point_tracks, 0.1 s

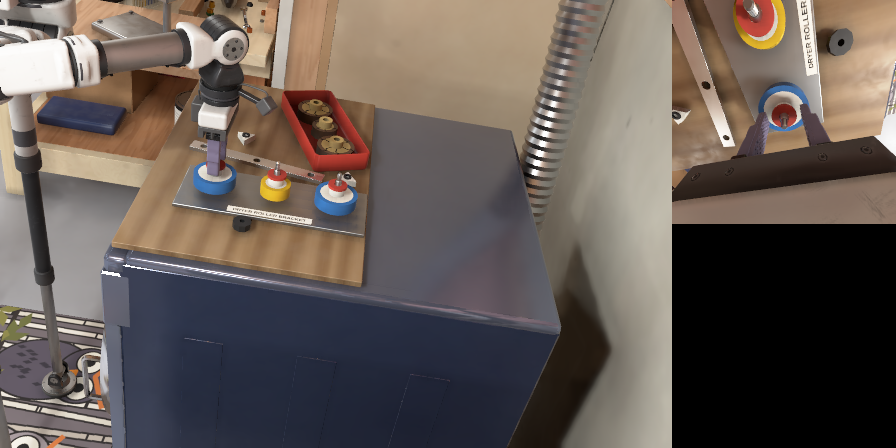R -210 -112 1274, -14 80 59, -9 58 -81, 45. Base. Camera 773, 15 -79 -59
0: (219.1, 98.1, 1.204)
1: (219.8, 150.0, 1.301)
2: (211.8, 168.8, 1.248)
base: (0.000, 0.000, 0.000)

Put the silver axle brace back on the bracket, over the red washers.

0: (219.9, 85.1, 1.189)
1: (220.5, 138.5, 1.286)
2: (212.4, 157.0, 1.234)
